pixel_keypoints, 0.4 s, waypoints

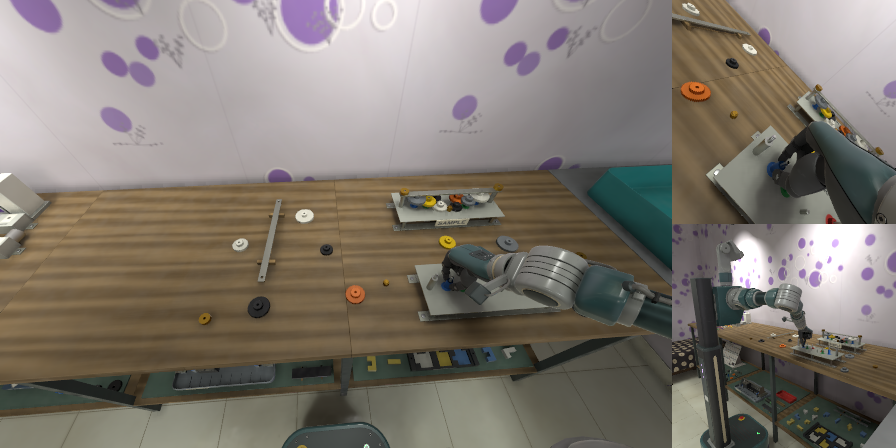R 265 132 579, -2 65 76, -32 -73 61, 2, tips 15 35 124, 16 59 125, 7 45 63, -10 43 56, -22 42 51. Base. Camera 592, 0 -67 -74

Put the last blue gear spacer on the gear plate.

R635540501617591497609576505t500497500i499504500m500499501r500500500l500500500 B500500500
